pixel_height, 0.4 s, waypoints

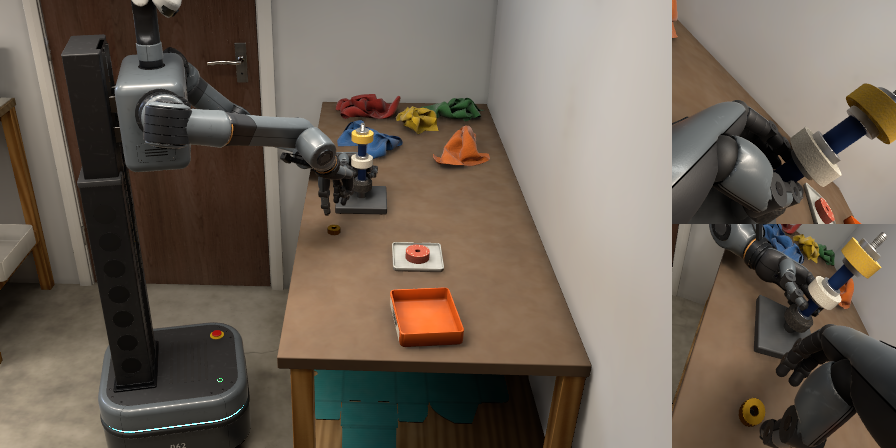R -8 850 1646, 1 100 0, 48 0 88, 49, tips 16 14 123, 26 79 125, 6 79 125, -13 40 67. L 67 841 1816, 26 0 -97, -97 0 -26, 23, tips 17 -28 124, 25 -65 125, 6 -70 125, -13 -40 67. Camera 934, 0 48 88, 100 0 0

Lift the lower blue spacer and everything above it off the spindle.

R332203082500500500501t500501500i500500500m500500500r500500500 L360171093500500500479t503474490i499513495m500513495r500500497
